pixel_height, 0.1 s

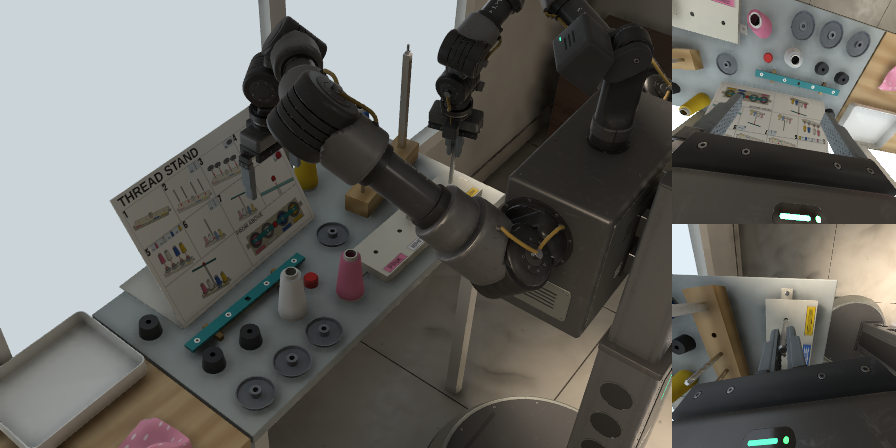R 266 1178 1527, 7 98 16, 91 0 -42, 9. L -116 989 1205, 0 100 0, -63 0 -78, 110. Camera 1309, 0 68 74, 100 0 0

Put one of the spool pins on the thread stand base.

R453150127500500500491 L272175319
